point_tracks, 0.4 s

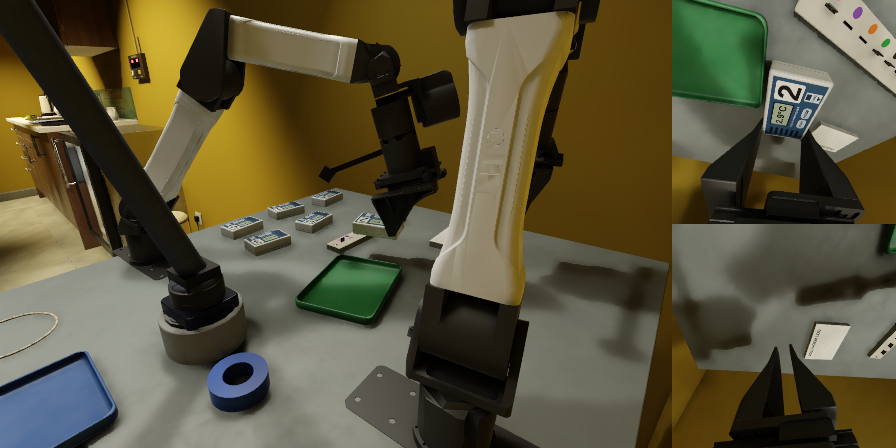R 281 -22 541, 8 84 53, -93 -13 35, 15. L 101 0 602, 31 91 29, 42 -40 82, 50. Camera 1094, -4 -93 -36
0: (533.2, 132.8, 0.477)
1: (529.0, 210.0, 0.535)
2: (503.9, 207.4, 0.548)
10: (374.4, 155.7, 0.568)
11: (399.2, 215.0, 0.630)
12: (387.8, 231.2, 0.574)

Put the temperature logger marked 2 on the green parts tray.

0: (533.1, 132.8, 0.477)
1: (529.0, 210.0, 0.535)
2: (503.9, 207.4, 0.548)
10: (360.8, 170.5, 0.530)
11: (386.8, 234.2, 0.588)
12: (375.4, 250.0, 0.539)
